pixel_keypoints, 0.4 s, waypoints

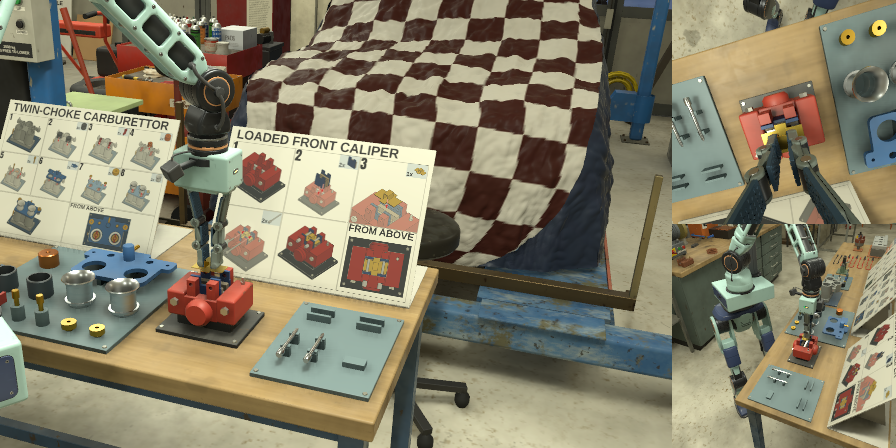R -211 51 1210, -5 93 37, -95 -15 26, 11. Base. Camera 627, 4 -93 -37

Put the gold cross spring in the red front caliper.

R373449501380551502369549500
